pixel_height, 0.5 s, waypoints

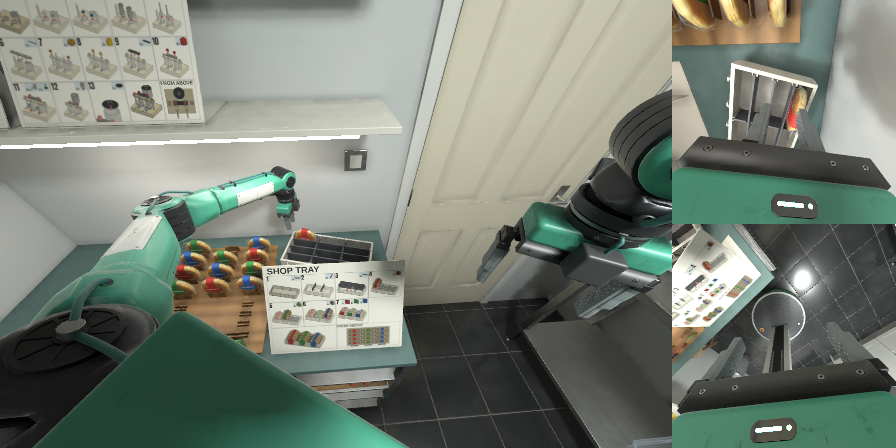R 271 283 170, 0 100 0, 90 0 -44, 110. L -186 635 683, 0 100 -2, 13 2 99, 35. Base. Head 26 43. Camera 807, 0 68 73, 100 0 0

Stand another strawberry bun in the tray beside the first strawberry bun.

R531288525500500500500 L259231182501483500507 B500500499 E500500
